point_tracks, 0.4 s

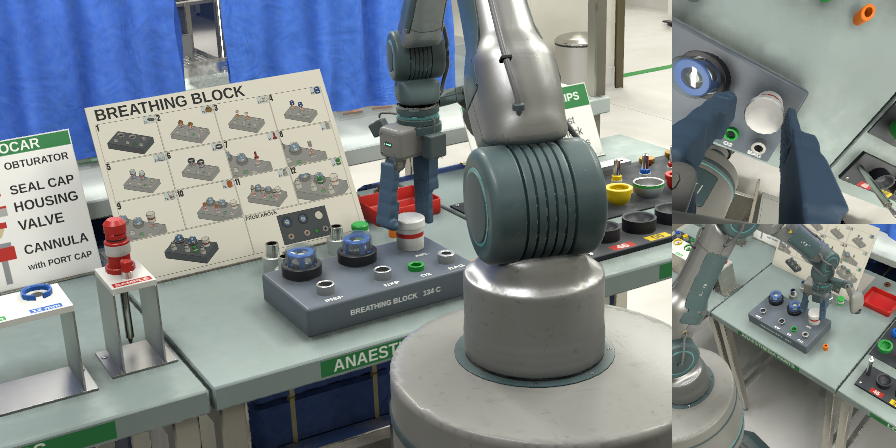R 131 -14 1717, 6 94 34, 80 -25 55, 57. Base. Camera 673, -6 -94 -34
0: (417.7, 138.1, 1.677)
1: (401.1, 219.9, 1.696)
2: (439.2, 207.6, 1.739)
base: (0.000, 0.000, 0.000)

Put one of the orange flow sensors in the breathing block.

0: (413.9, 95.4, 1.661)
1: (400.2, 179.1, 1.678)
2: (434.1, 165.9, 1.727)
